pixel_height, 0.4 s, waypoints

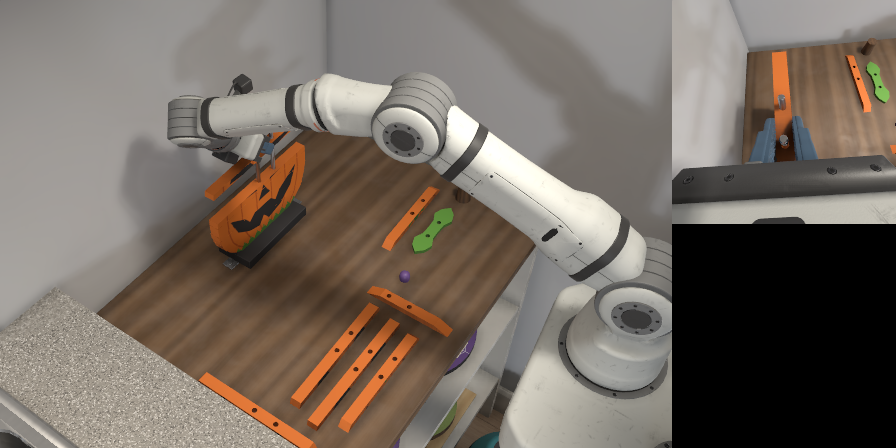R -132 949 1087, 40 71 58, 82 0 -57, 19. Base. Camera 1168, 0 73 68, 100 0 0

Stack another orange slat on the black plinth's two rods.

R262167163499500500490 B500500500
